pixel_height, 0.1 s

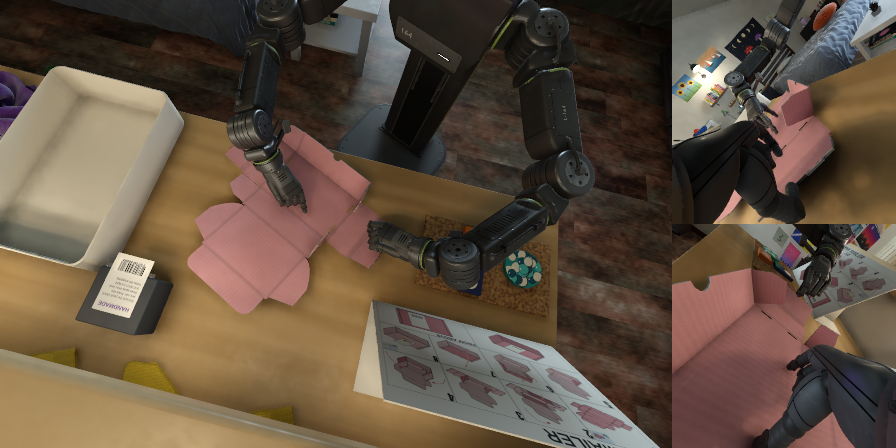R -64 700 296, -1 100 0, 66 1 -75, 61, tips 12 -11 102, 13 89 104, 5 36 62, -8 34 55, -18 33 50. L 141 670 175, -29 96 5, 75 25 -61, 23, tips 13 -14 91, 14 -62 91, 5 -37 62, -8 -34 56, -18 -33 50. Base. Camera 711, 6 95 31, 100 -6 0

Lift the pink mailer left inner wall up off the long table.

R292197000500500499485t504506501i502503498m500500500r500500500l500500500 L371235050501500500483t501492498i500500500m500500500r500500500l500500500 B500500500
